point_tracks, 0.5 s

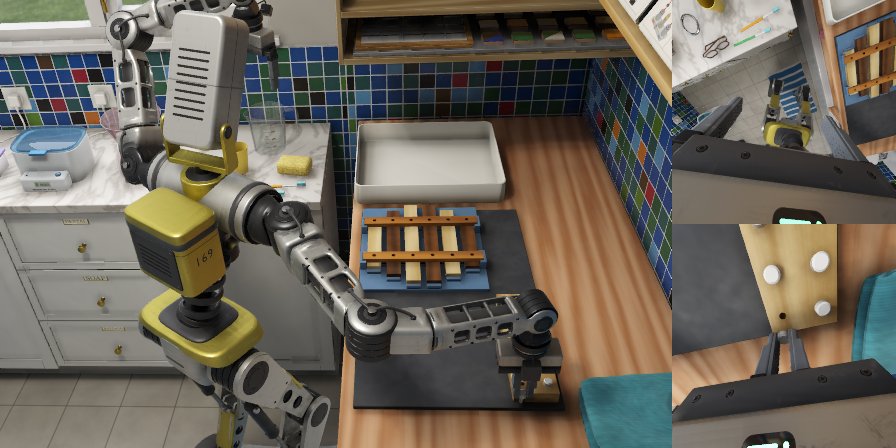R 357 317 1341, 6 80 60, 100 -1 -8, 14. L -188 -341 1641, 6 80 60, 78 34 -52, 110. Base. Camera 1132, -6 -80 -60
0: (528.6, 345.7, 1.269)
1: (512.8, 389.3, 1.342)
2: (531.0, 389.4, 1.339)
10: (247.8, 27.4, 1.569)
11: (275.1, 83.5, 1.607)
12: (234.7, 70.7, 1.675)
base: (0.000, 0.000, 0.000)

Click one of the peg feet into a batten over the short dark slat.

0: (528.9, 313.2, 1.250)
1: (516.7, 359.1, 1.323)
2: (527.6, 359.1, 1.321)
